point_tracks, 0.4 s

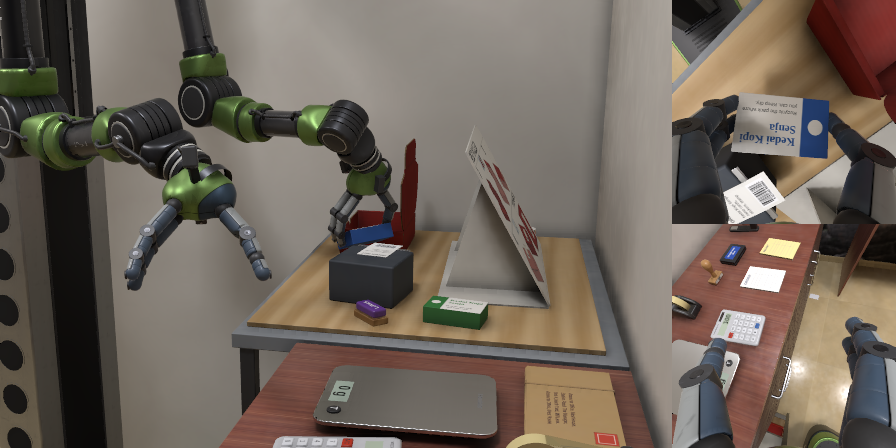R -160 55 939, 9 80 -59, -99 3 -12, 126, tips 0 -75 146, 12 74 147, -12 74 147. L 52 17 1577, -9 90 42, 85 -15 51, 89, tips 0 52 145, 12 -53 147, -12 -54 146. Base. Camera 468, 0 -97 -23
0: (198.4, 189.9, 1.009)
1: (260.4, 267.9, 0.947)
2: (133.5, 272.2, 0.930)
3: (0.000, -0.075, 0.146)
4: (0.012, 0.074, 0.147)
5: (-0.012, 0.074, 0.147)
10: (368.5, 174.7, 1.526)
11: (384.3, 227.3, 1.604)
12: (338.1, 235.8, 1.549)
13: (0.000, 0.052, 0.145)
14: (0.012, -0.053, 0.147)
15: (-0.012, -0.054, 0.146)
base: (0.000, 0.000, 0.000)

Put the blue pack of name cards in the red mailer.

0: (198.4, 189.8, 1.010)
1: (260.3, 267.8, 0.947)
2: (133.4, 272.1, 0.930)
10: (350.4, 161.5, 1.566)
11: (357.2, 220.9, 1.622)
12: (338.9, 224.9, 1.536)
13: (0.000, 0.035, 0.144)
14: (0.012, -0.039, 0.147)
15: (-0.012, -0.041, 0.147)
